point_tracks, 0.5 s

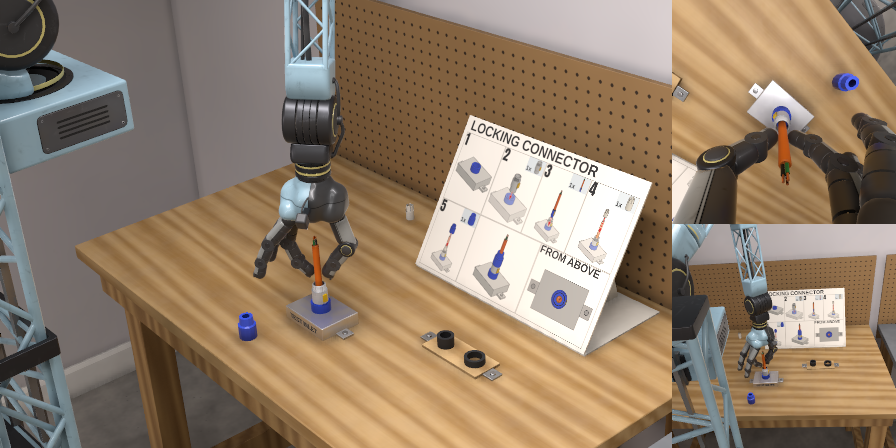R -32 73 1948, 3 88 48, -97 -9 23, 12, tips 0 -20 175, 30 96 175, 0 15 178, -30 96 176. Camera 1071, -8 -88 -46
0: (313.7, 203.8, 1.891)
1: (325.3, 265.7, 1.945)
2: (307.7, 263.9, 1.952)
3: (0.000, -0.020, 0.175)
4: (0.030, 0.096, 0.175)
5: (0.000, 0.015, 0.178)
6: (-0.030, 0.096, 0.176)

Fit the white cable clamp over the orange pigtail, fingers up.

0: (336.9, 182.5, 1.974)
1: (354.5, 243.1, 2.025)
2: (325.2, 240.5, 2.038)
3: (0.000, -0.030, 0.176)
4: (0.030, 0.123, 0.158)
5: (0.000, 0.028, 0.178)
6: (-0.030, 0.124, 0.158)
